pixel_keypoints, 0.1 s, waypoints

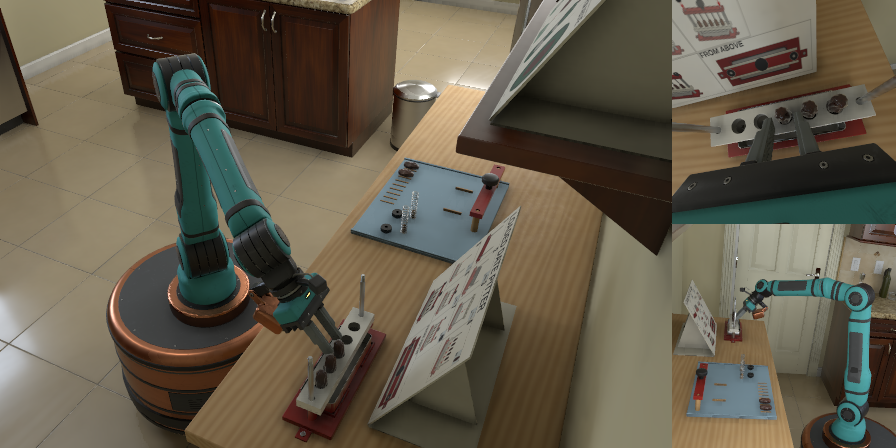R -11 220 1119, 54 79 29, -42 55 -72, 28. Base. Camera 948, 1 -80 -61

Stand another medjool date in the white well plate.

R434564501476625501464650501 B500500500
